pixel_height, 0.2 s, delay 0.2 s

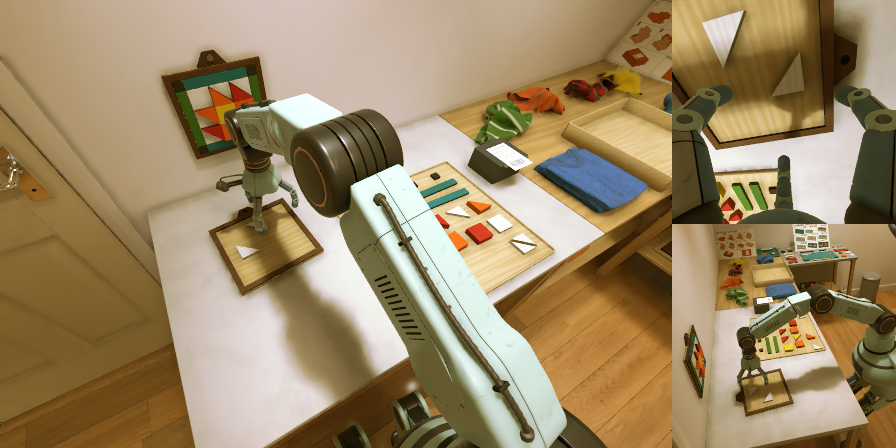R -176 596 547, 0 100 -1, 14 1 99, 122, tips 0 -69 146, 59 34 146, -60 35 147. Base. Camera 664, 0 77 64, 100 0 0

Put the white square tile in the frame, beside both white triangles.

R315210069495486498470t500510500i483490500m516490500 B500500500
